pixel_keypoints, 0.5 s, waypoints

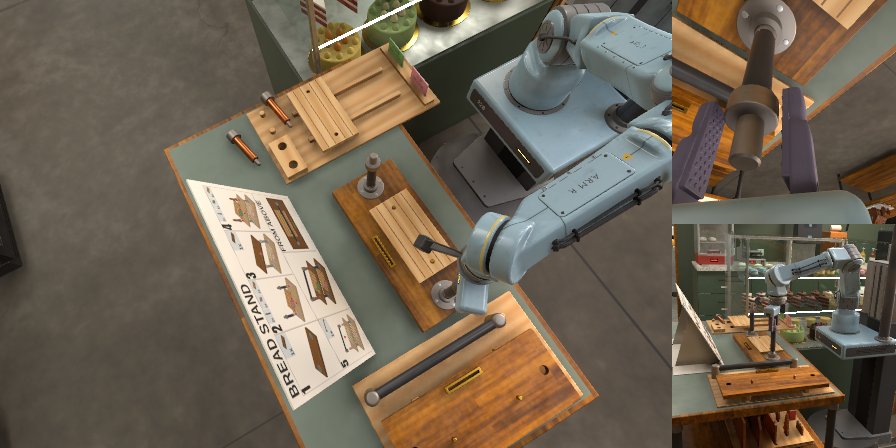R 234 93 691, 5 32 95, 20 -93 30, 41. Base. Camera 853, -5 -32 -95

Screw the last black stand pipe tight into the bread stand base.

R634558498628595500601562496 B500500500
